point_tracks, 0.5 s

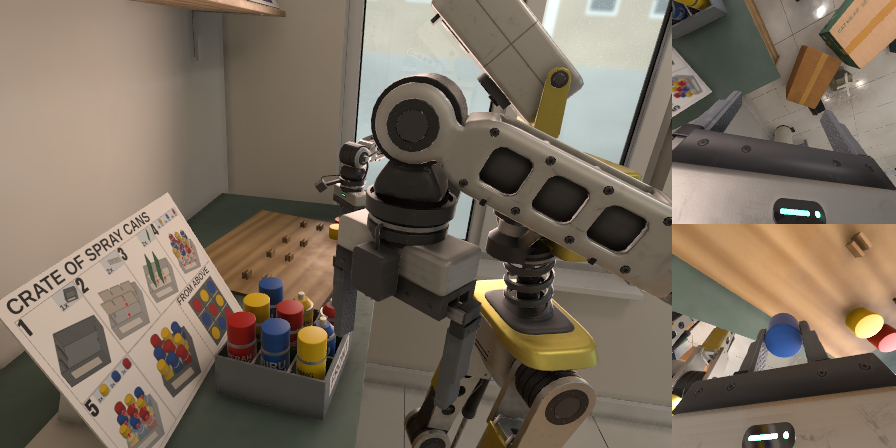R 35 20 1201, -6 92 39, -49 -36 79, 42. L 49 116 402, -6 92 38, 68 32 -66, 110. Base. Camera 566, 6 -92 -38
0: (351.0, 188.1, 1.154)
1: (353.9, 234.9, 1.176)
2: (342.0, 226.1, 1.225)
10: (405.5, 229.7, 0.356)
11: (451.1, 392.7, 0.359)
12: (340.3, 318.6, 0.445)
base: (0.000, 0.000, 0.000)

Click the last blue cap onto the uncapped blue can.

0: (347.3, 194.7, 1.033)
1: (349.6, 245.9, 1.058)
2: (338.6, 237.4, 1.100)
10: (405.2, 229.8, 0.356)
11: (450.8, 392.8, 0.359)
12: (340.1, 318.6, 0.445)
